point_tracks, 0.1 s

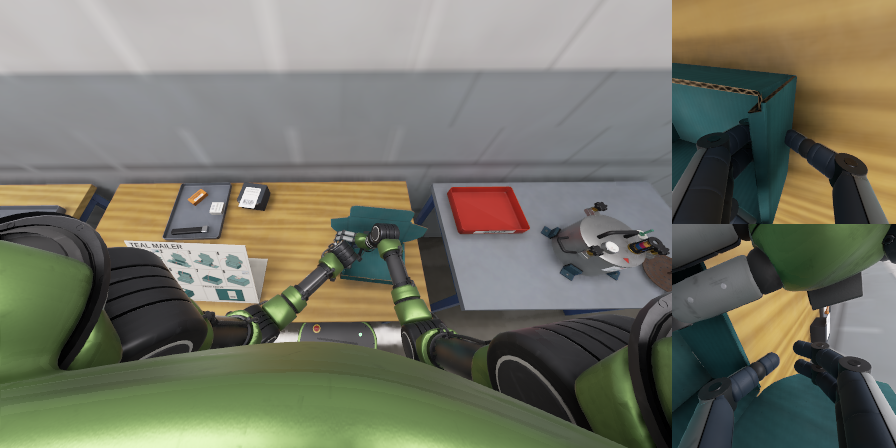R 17 69 948, -82 -1 57, -47 -54 -69, 15, tips 0 -14 144, 12 18 147, -12 18 147. L 25 171 977, 31 32 90, -95 -1 33, 8, tips 0 8 141, 12 -17 146, -12 -17 146. Base. Camera 983, 0 -46 -89
0: (364.7, 241.1, 0.879)
1: (340.9, 241.4, 0.960)
2: (337.1, 237.3, 0.936)
3: (0.000, -0.014, 0.144)
4: (0.012, 0.018, 0.147)
5: (-0.012, 0.018, 0.147)
10: (332.0, 257.5, 0.869)
11: (337.7, 262.4, 0.981)
12: (343.9, 262.8, 0.972)
13: (0.000, 0.008, 0.141)
14: (0.012, -0.017, 0.146)
15: (-0.012, -0.017, 0.146)
base: (0.000, 0.000, 0.000)

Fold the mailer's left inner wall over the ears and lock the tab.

0: (364.6, 241.9, 0.886)
1: (341.4, 242.6, 0.969)
2: (336.7, 237.6, 0.940)
3: (0.000, -0.021, 0.145)
4: (0.012, 0.018, 0.146)
5: (-0.012, 0.019, 0.147)
10: (332.1, 257.6, 0.871)
11: (338.8, 262.5, 0.982)
12: (343.2, 262.8, 0.975)
13: (0.000, -0.002, 0.137)
14: (0.012, -0.006, 0.142)
15: (-0.012, -0.002, 0.141)
